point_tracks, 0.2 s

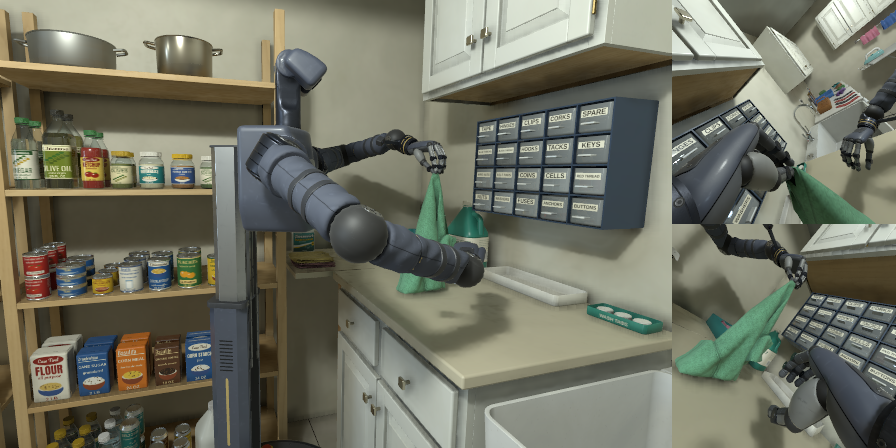R 332 123 1021, 25 57 78, 24 -82 53, 43, tips 15 18 125, 21 76 125, 4 76 125, -12 76 122, -27 78 110. L 310 -167 1200, 31 89 -32, -50 44 74, 0, tips 14 -40 125, 21 -51 126, 4 -49 125, -13 -47 122, -28 -49 109. Base. Camera 1286, 1 -99 -13
0: (460.4, 245.2, 0.927)
1: (459.3, 279.7, 1.004)
2: (460.8, 258.9, 1.037)
3: (0.015, 0.018, 0.125)
4: (0.021, 0.076, 0.125)
5: (0.004, 0.076, 0.125)
6: (-0.012, 0.076, 0.122)
7: (-0.027, 0.078, 0.110)
10: (419.7, 138.0, 1.239)
11: (432.2, 171.3, 1.208)
12: (436.6, 167.7, 1.193)
13: (0.014, -0.040, 0.125)
14: (0.021, -0.051, 0.126)
15: (0.004, -0.049, 0.125)
16: (-0.013, -0.047, 0.122)
17: (-0.028, -0.049, 0.109)
base: (0.000, 0.000, 0.000)

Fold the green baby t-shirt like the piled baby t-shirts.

0: (462.0, 244.8, 0.927)
1: (459.2, 279.5, 1.005)
2: (461.4, 258.9, 1.038)
4: (0.021, 0.075, 0.125)
10: (419.5, 137.5, 1.240)
11: (431.5, 170.8, 1.207)
12: (435.8, 167.3, 1.192)
13: (0.017, -0.056, 0.119)
14: (0.020, -0.040, 0.122)
15: (0.005, -0.046, 0.124)
16: (-0.013, -0.048, 0.122)
17: (-0.028, -0.050, 0.109)
